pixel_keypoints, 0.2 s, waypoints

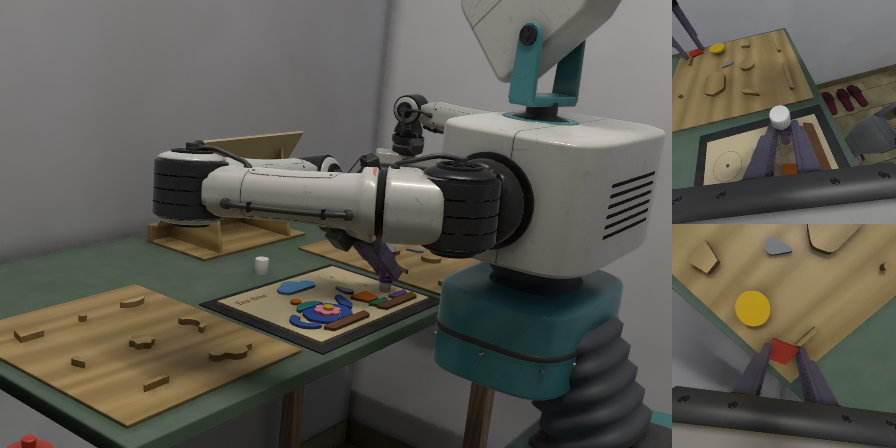R 137 5 1824, -9 96 26, -100 -9 0, 42. L 88 77 1413, 46 57 68, 70 24 -67, 23. Camera 469, 9 -96 -25

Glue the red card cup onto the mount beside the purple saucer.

R567422500573504500548500500 L520507500555570505546564495
